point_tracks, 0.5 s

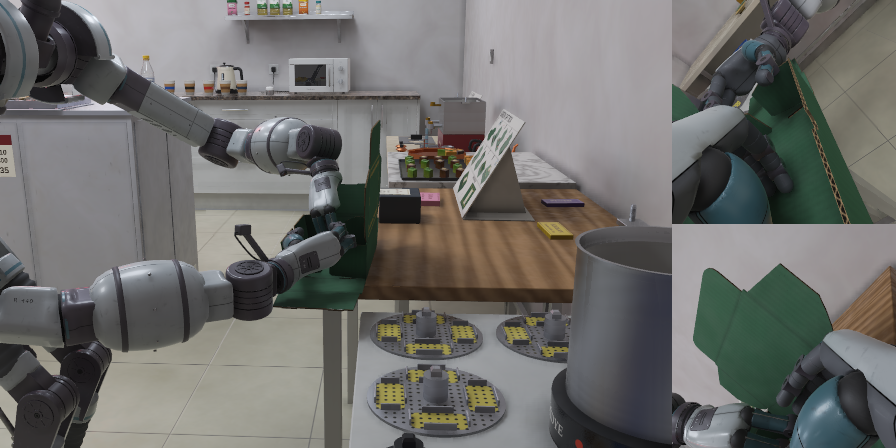R -39 21 1357, -1 -25 97, 99 -14 -3, 52, tips 29 23 153, 30 94 155, 7 96 155. L -7 56 1480, 23 95 21, -1 -21 98, 34, tips 16 -30 152, 29 -80 152, 6 -89 155. Base. Camera 492, -1 -97 -25
0: (314.6, 250.5, 1.241)
1: (298.4, 236.0, 1.358)
2: (333.4, 230.9, 1.356)
3: (0.029, 0.023, 0.153)
4: (0.030, 0.094, 0.155)
5: (0.007, 0.096, 0.155)
10: (318.9, 196.3, 1.455)
11: (331.9, 245.4, 1.506)
12: (332.1, 251.5, 1.454)
13: (0.016, -0.030, 0.152)
14: (0.029, -0.080, 0.152)
15: (0.006, -0.089, 0.155)
base: (0.000, 0.000, 0.000)

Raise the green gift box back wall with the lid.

0: (320.2, 256.7, 1.243)
1: (310.6, 240.8, 1.360)
2: (327.9, 237.2, 1.359)
3: (0.023, 0.043, 0.150)
4: (0.030, 0.079, 0.152)
5: (0.006, 0.085, 0.153)
10: (319.6, 205.1, 1.460)
11: (331.7, 253.8, 1.514)
12: (331.8, 260.9, 1.454)
13: (0.021, -0.028, 0.153)
14: (0.030, -0.089, 0.155)
15: (0.006, -0.089, 0.154)
